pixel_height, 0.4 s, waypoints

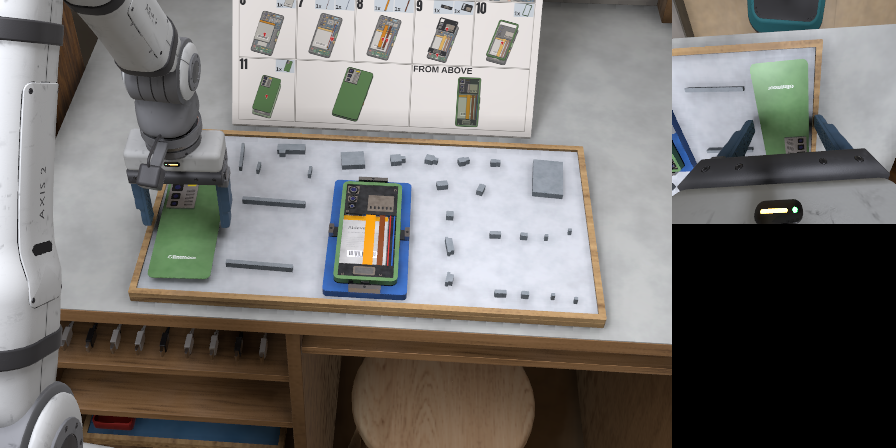R -195 865 850, 0 100 0, -100 0 5, 86. Base. Camera 912, -1 72 69, 100 1 0

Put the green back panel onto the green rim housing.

R187221033500500500500
